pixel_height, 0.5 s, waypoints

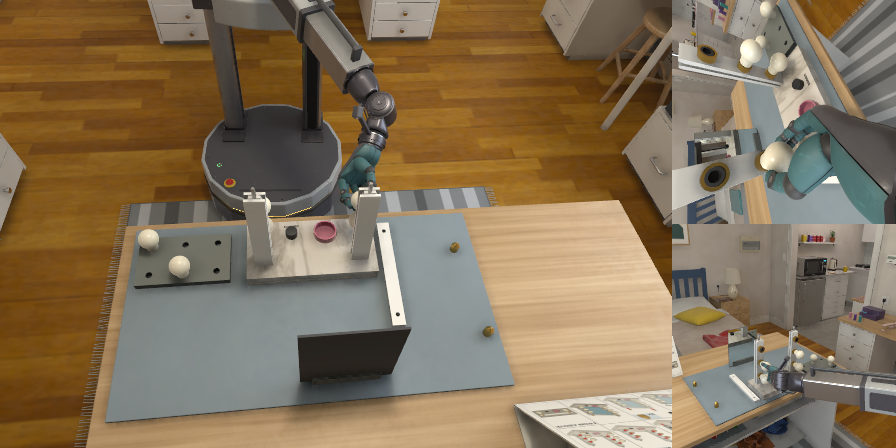R 91 810 615, 18 -1 -98, -68 72 -13, 36, tips 16 17 122, 24 69 123, 6 69 123, -8 29 64, -17 31 56. Base. Camera 973, 4 83 56, 100 -5 0

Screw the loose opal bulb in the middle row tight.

R359198163505500463485t503524494i498486497m500489496r500500498l501500501 B500500500
